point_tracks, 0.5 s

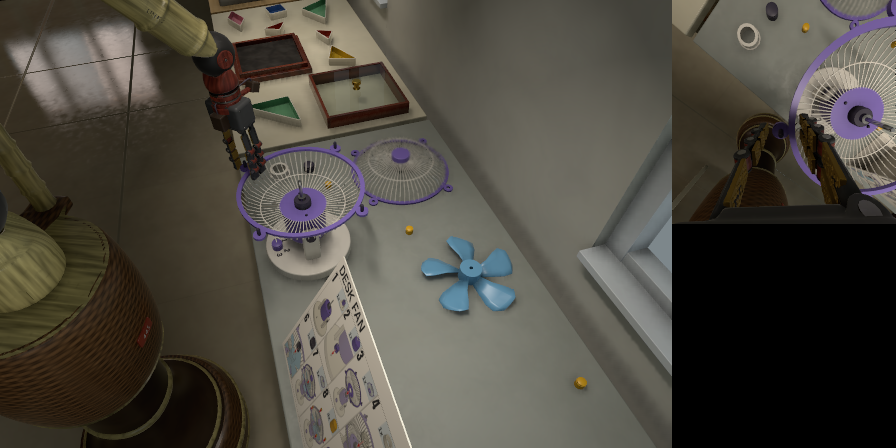R -213 -142 1074, 9 68 73, 86 32 -40, 51. Base. Camera 1684, -5 -66 -75
0: (233.0, 121.4, 0.986)
1: (234.3, 159.7, 1.088)
2: (257.4, 167.7, 1.060)
base: (0.000, 0.000, 0.000)

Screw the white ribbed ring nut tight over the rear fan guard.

0: (231.2, 113.1, 0.972)
1: (232.2, 152.7, 1.074)
2: (256.4, 160.5, 1.046)
